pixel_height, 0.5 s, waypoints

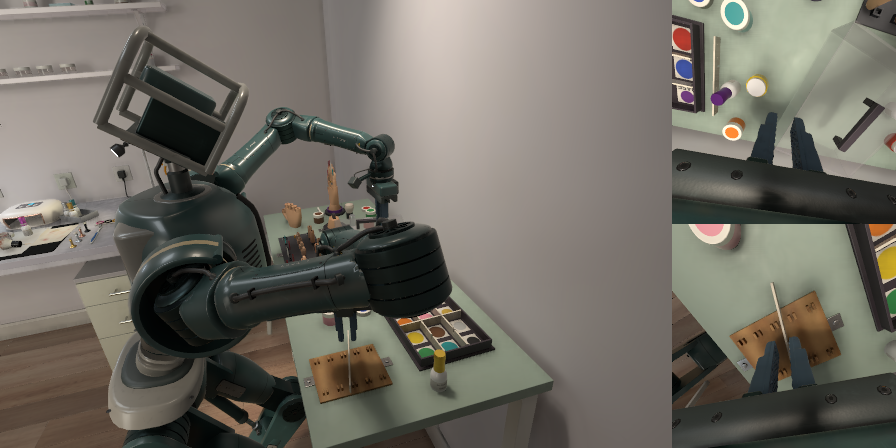R -16 522 610, 0 100 1, 100 0 -1, 14. L 98 435 971, 0 100 1, -27 -1 96, 18. Base. Camera 596, -3 41 91, 100 7 0

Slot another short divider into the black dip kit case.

R347350028500501500499 L381220161500501499500 B501500500
